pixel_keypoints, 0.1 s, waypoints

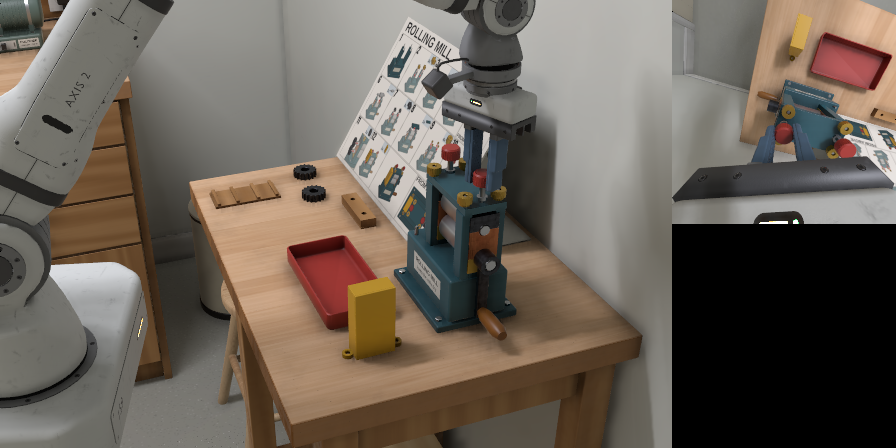R 188 -61 1062, 2 87 49, -65 -36 67, 24. Base. Camera 1551, -3 -87 -49

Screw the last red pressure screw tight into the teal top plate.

R652294500666428510624425489 B501500500
